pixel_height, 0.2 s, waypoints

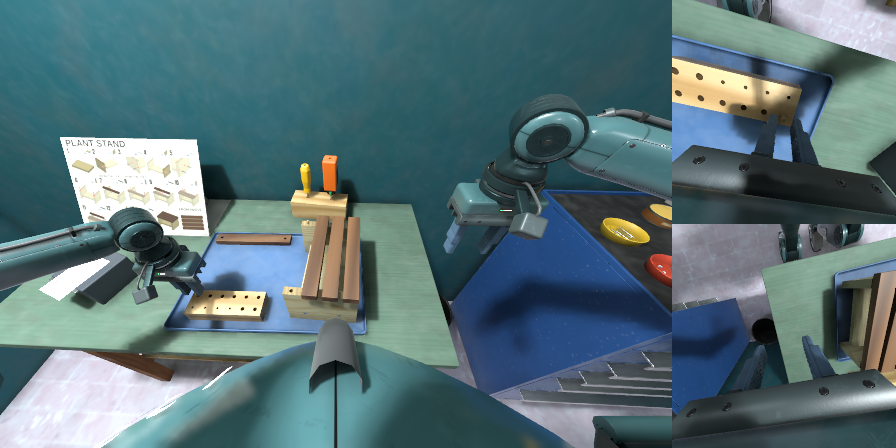R 236 313 257, -1 100 0, -100 -1 1, 50. L -341 487 267, 1 100 1, -100 1 3, 20. Base. Head 0 45. Camera 559, 0 71 71, 100 0 0

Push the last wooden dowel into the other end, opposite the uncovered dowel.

R466245245 L194291059 B500500500
